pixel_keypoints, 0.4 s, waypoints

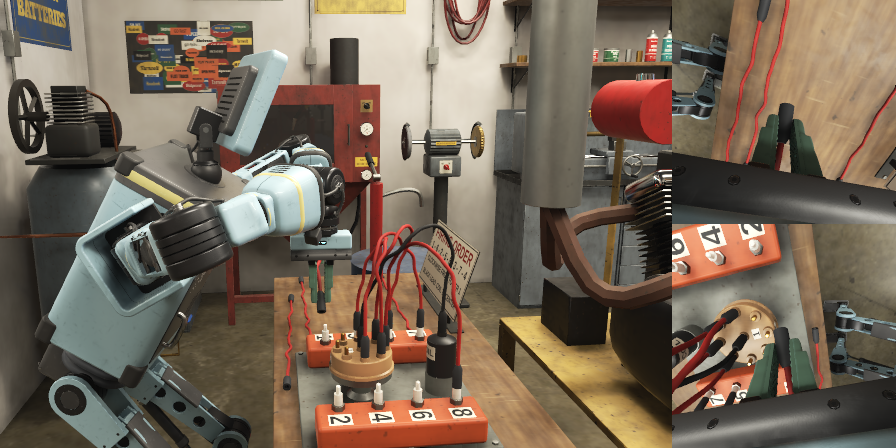R -29 134 1147, 0 98 19, -99 2 -10, 14. L -52 93 1620, 4 97 25, 98 -8 16, 14. Base. Camera 1407, -1 -98 -22

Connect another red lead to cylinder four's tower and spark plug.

R484511501489603500478603502 L477485501483550500475550501 B500482500
